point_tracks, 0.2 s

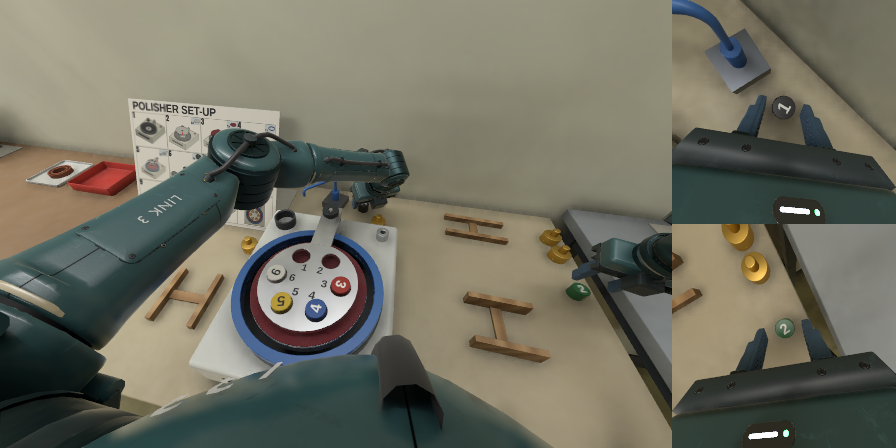R 518 111 488, 16 45 88, 89 33 -32, 48. L 82 -62 706, -16 25 96, 95 -22 21, 48. Base. Head 12 45. Camera 1266, 0 -71 -71
0: (655.8, 260.1, 0.382)
1: (574.9, 272.2, 0.499)
2: (617.3, 286.1, 0.477)
10: (376.7, 184.9, 0.591)
11: (374.4, 199.1, 0.713)
12: (352.3, 203.8, 0.698)
base: (0.000, 0.000, 0.000)
head: (0.210, 0.785)

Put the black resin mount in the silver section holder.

0: (655.7, 260.1, 0.382)
1: (574.9, 272.2, 0.499)
2: (617.3, 286.1, 0.477)
10: (376.8, 185.0, 0.591)
11: (368.0, 200.5, 0.708)
12: (358.9, 202.4, 0.702)
